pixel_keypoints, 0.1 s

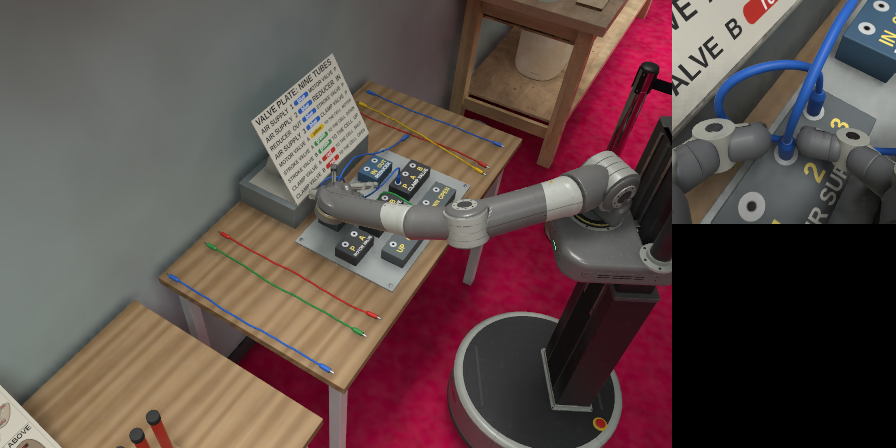R -1 -99 2006, 3 -18 98, 100 4 -2, 17, tips 0 -21 158, 30 124 157, 0 19 160, -30 115 165. Base. Camera 2344, 0 -67 -74

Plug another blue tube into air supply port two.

R499461499496453499504453499t500500500i500500500m500500500r500525474 B500500500
